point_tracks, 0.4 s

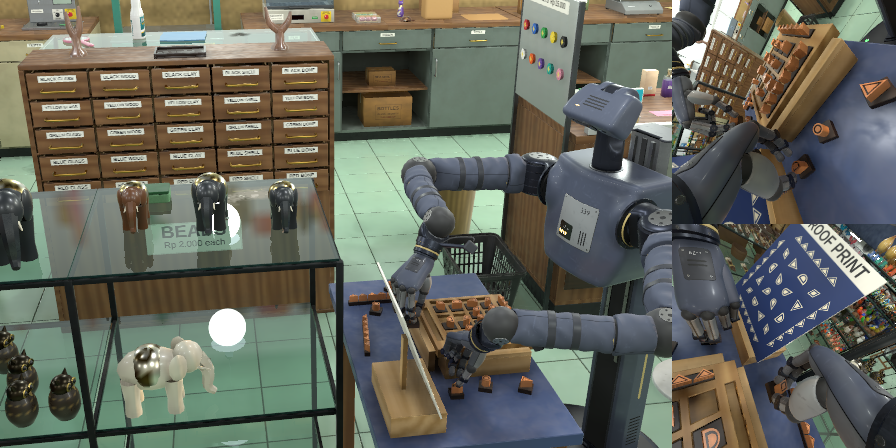R 179 209 1824, -1 92 39, -66 29 -70, 12, tips 15 32 124, 24 59 125, 6 59 125, -9 41 58, -21 40 52. L 265 330 1712, -33 87 36, 8 41 -91, 22, tips 15 -28 124, 24 -65 125, 6 -65 125, -10 -40 66, -22 -39 60. Camera 1828, 0 -91 -41
0: (415.4, 266.9, 1.777)
1: (416.7, 311.0, 1.835)
2: (408.6, 316.1, 1.813)
3: (0.015, 0.032, 0.124)
4: (0.024, 0.059, 0.125)
5: (0.006, 0.059, 0.125)
6: (-0.009, 0.041, 0.058)
7: (-0.021, 0.040, 0.052)
10: (478.9, 329.5, 1.668)
11: (459.4, 380.8, 1.693)
12: (455.1, 369.5, 1.731)
13: (0.015, -0.028, 0.124)
14: (0.024, -0.065, 0.125)
15: (0.006, -0.065, 0.125)
16: (-0.010, -0.040, 0.066)
17: (-0.022, -0.039, 0.060)

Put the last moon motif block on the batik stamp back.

0: (454.6, 270.0, 1.773)
1: (452.9, 315.0, 1.827)
2: (448.6, 318.4, 1.812)
3: (0.016, 0.042, 0.121)
4: (0.023, 0.055, 0.124)
5: (0.006, 0.054, 0.123)
6: (-0.010, 0.041, 0.057)
7: (-0.021, 0.041, 0.051)
10: (479.0, 329.7, 1.668)
11: (459.5, 381.1, 1.692)
12: (455.2, 369.8, 1.730)
13: (0.015, -0.029, 0.124)
